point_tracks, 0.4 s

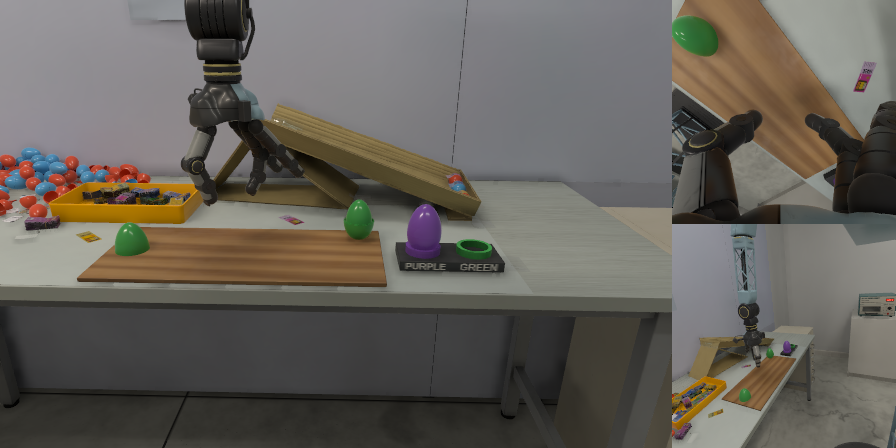R -181 -64 844, 0 93 36, 73 -25 64, 58, tips 0 -42 176, 30 122 160, 0 40 179, -30 125 157. Camera 355, 1 -94 -35
0: (225.1, 116.0, 0.801)
1: (210.3, 190.7, 0.819)
2: (249.4, 181.8, 0.869)
3: (0.000, -0.042, 0.176)
4: (0.030, 0.122, 0.160)
5: (0.000, 0.040, 0.179)
6: (-0.030, 0.125, 0.157)

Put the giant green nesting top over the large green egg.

0: (149.7, 117.9, 0.783)
1: (135.5, 194.0, 0.801)
2: (179.7, 185.0, 0.852)
4: (0.030, 0.126, 0.156)
